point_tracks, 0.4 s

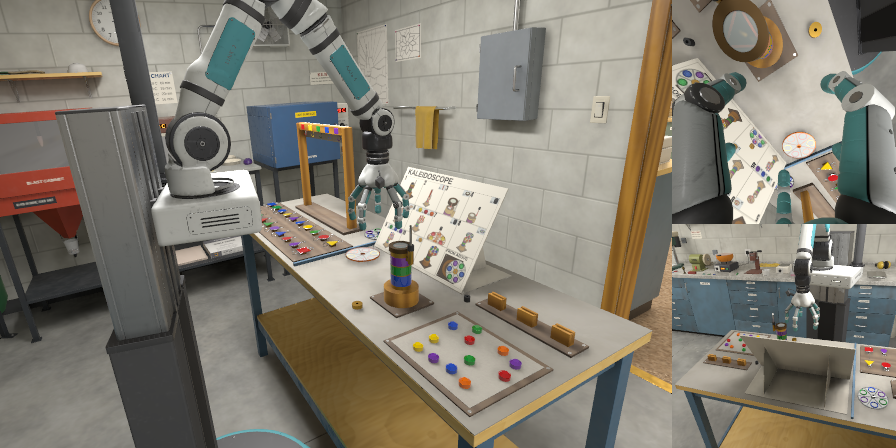R 118 -20 1097, 6 95 32, -54 -24 81, 137, tips 0 -77 147, 72 -23 147, 44 61 147, -44 61 147, -72 -24 147. Base. Camera 535, -6 -95 -32
0: (377.2, 172.6, 1.059)
1: (397.4, 222.6, 1.034)
2: (361.3, 209.9, 1.160)
3: (0.000, -0.077, 0.147)
4: (0.072, -0.023, 0.147)
5: (0.044, 0.061, 0.147)
6: (-0.044, 0.061, 0.147)
7: (-0.072, -0.024, 0.147)
base: (0.000, 0.000, 0.000)

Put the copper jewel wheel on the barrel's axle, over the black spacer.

0: (369.7, 184.7, 1.148)
1: (373.2, 233.1, 1.115)
2: (368.9, 216.7, 1.258)
3: (0.000, -0.075, 0.147)
4: (0.071, -0.023, 0.147)
5: (0.044, 0.060, 0.147)
6: (-0.043, 0.060, 0.147)
7: (-0.071, -0.023, 0.147)
